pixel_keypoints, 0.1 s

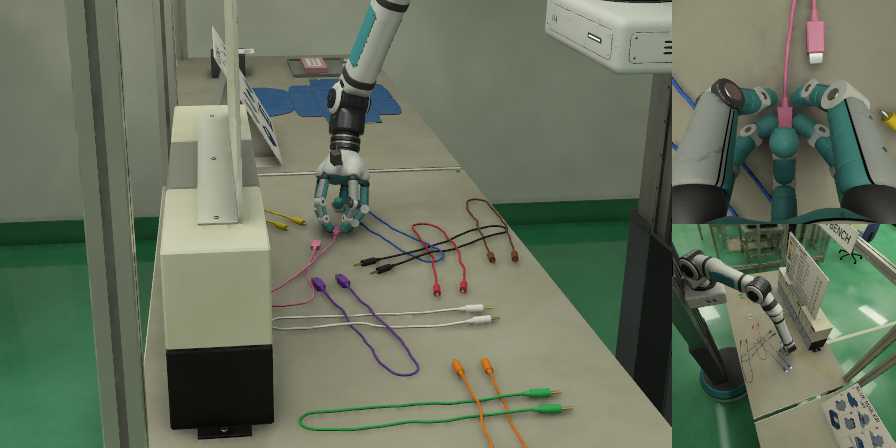R 4 5 1991, -9 99 -13, -46 7 89, 25, tips 0 -24 146, 23 -8 147, 9 13 145, 13 -17 94, -13 -3 144. Base. Camera 716, 0 -94 -35

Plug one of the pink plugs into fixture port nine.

R506413500507501499495504501t500500500i500500500m504506500r500500500l493498500 B500500500
